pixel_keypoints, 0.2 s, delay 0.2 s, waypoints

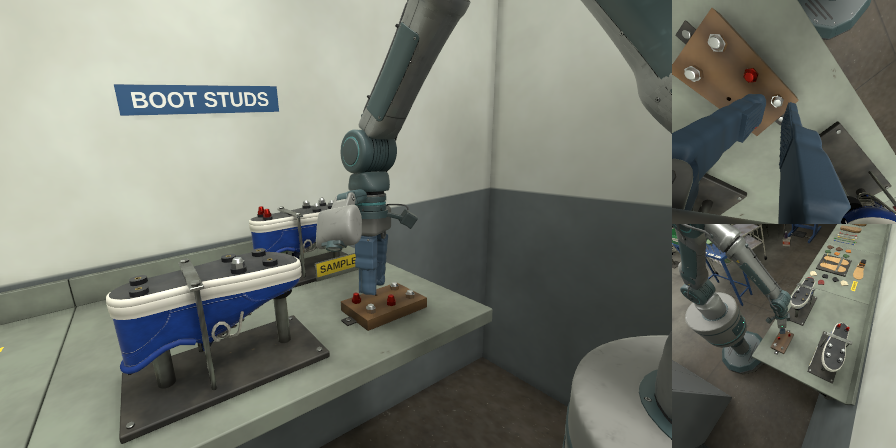R 62 118 642, 2 98 17, -49 16 -86, 23. Camera 353, -7 -97 -25

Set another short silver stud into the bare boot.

R530522505
